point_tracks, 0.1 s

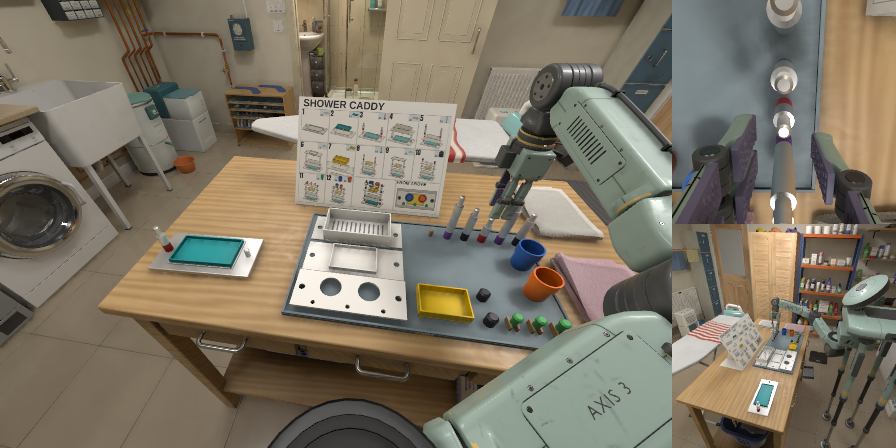R 371 -43 592, -1 74 67, 15 -67 73, 37. Base. Head 8 42. Camera 492, 0 -74 -68
0: (524.6, 156.1, 0.512)
1: (502.4, 212.2, 0.572)
2: (494.6, 196.8, 0.613)
base: (0.000, 0.000, 0.000)
head: (0.141, 0.741)

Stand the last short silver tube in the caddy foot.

0: (523.2, 158.4, 0.515)
1: (501.4, 213.9, 0.575)
2: (493.8, 198.5, 0.617)
head: (0.142, 0.741)
